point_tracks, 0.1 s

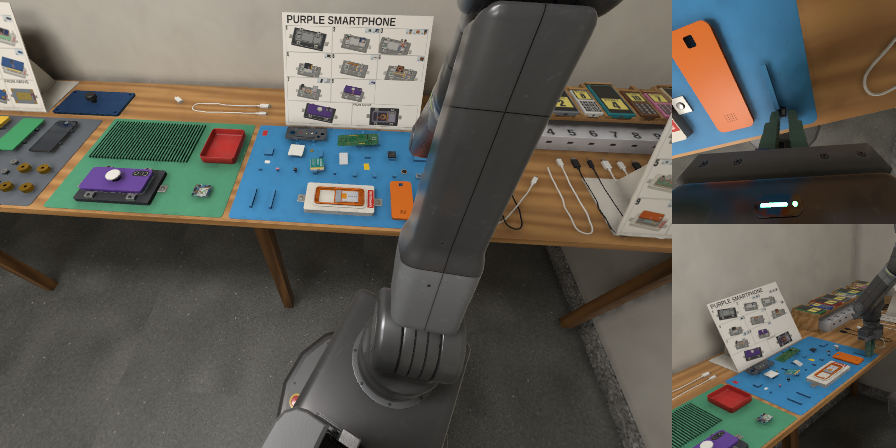R 235 -15 724, 0 58 81, 97 21 -15, 12. Base. Camera 598, 0 -58 -81
0: (447.4, 182.6, 0.626)
1: (425.5, 215.5, 0.726)
2: (438.7, 218.2, 0.722)
base: (0.000, 0.000, 0.000)

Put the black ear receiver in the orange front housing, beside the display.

0: (446.7, 183.8, 0.630)
1: (425.0, 216.4, 0.730)
2: (438.2, 219.1, 0.726)
